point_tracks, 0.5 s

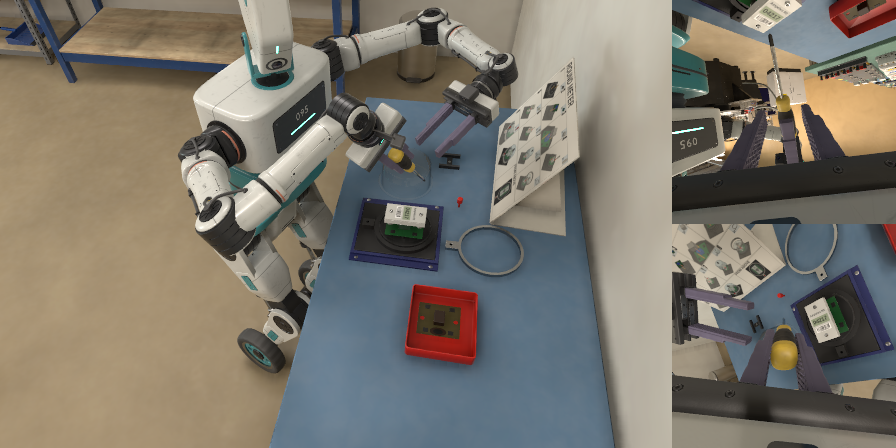R 149 -141 1170, 49 23 84, -58 80 12, 29. L 219 -184 1210, -69 71 -12, 65 55 -53, 50. Base. Camera 1057, -5 -66 -75
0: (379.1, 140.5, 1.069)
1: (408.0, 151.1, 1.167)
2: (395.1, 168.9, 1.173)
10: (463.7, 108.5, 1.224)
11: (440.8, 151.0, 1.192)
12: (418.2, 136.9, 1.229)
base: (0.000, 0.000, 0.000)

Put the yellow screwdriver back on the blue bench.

0: (379.0, 140.5, 1.069)
1: (404.2, 156.3, 1.168)
2: (398.9, 163.6, 1.171)
10: (457.1, 115.4, 1.225)
11: (434.1, 158.1, 1.192)
12: (411.7, 143.8, 1.229)
